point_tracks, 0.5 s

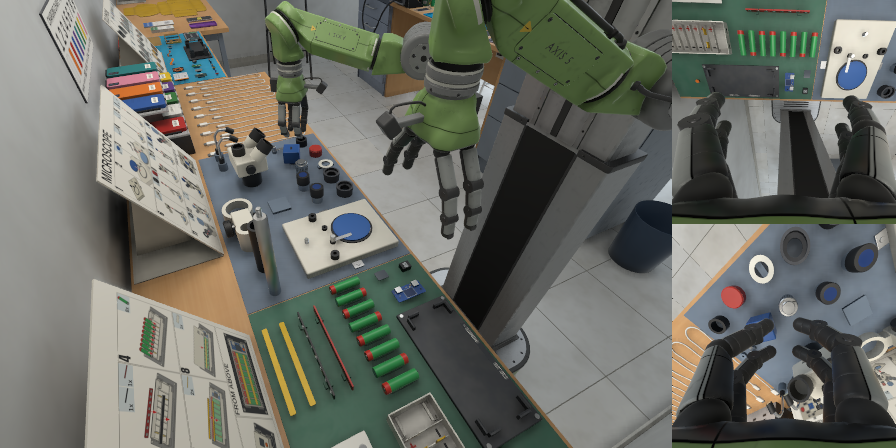R -111 -255 947, 0 73 68, -18 67 -72, 20, tips 18 -18 147, 18 18 146, -18 18 146, -18 -18 147. L 128 -46 499, 0 72 70, -42 -63 65, 126, tips 18 74 147, 18 -74 147, -18 -74 147, -18 74 147. Base. Camera 614, 0 -72 -70
0: (290.4, 84.6, 0.865)
1: (296.0, 125.4, 0.962)
2: (292.1, 132.6, 0.933)
3: (0.018, -0.018, 0.147)
4: (0.018, 0.018, 0.146)
5: (-0.018, 0.018, 0.146)
6: (-0.018, -0.018, 0.147)
10: (443.2, 111.8, 0.415)
11: (397.6, 163.9, 0.546)
12: (458.2, 223.2, 0.451)
13: (0.018, 0.074, 0.147)
14: (0.018, -0.074, 0.147)
15: (-0.018, -0.074, 0.147)
16: (-0.018, 0.074, 0.147)
base: (0.000, 0.000, 0.000)

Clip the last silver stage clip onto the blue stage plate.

0: (268.0, 86.1, 0.953)
1: (274.9, 122.9, 1.051)
2: (271.8, 129.6, 1.022)
5: (-0.018, 0.017, 0.146)
6: (-0.018, -0.017, 0.146)
10: (442.8, 111.7, 0.415)
11: (397.3, 163.8, 0.546)
12: (457.8, 223.1, 0.451)
